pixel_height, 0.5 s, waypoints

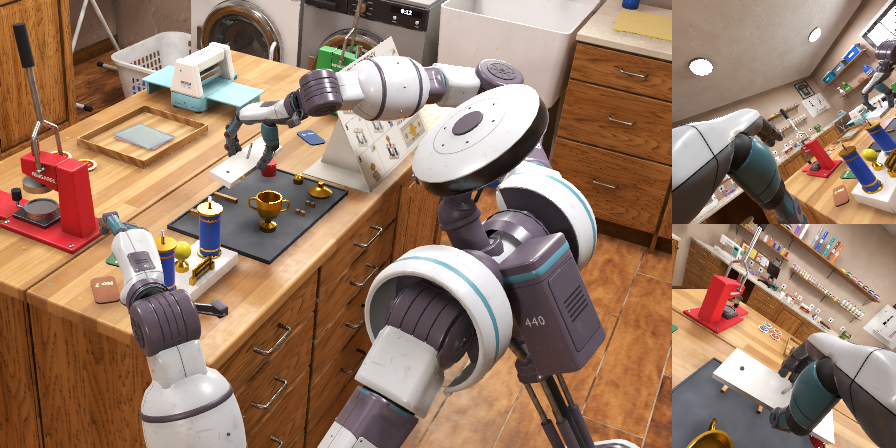R -128 934 1878, -20 97 11, -87 -23 44, 52, tips 21 21 153, 34 93 154, 9 93 154. L -286 858 1272, -38 66 65, 33 75 -57, 119, tips 21 14 152, 30 -130 154, 6 -130 154. Base. Camera 1081, 4 51 86, 100 -8 0

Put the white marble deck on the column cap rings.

R224151219495499490486t503535491i499483497m499483495 L124267222500500500500i500500500m500500500 B500500500
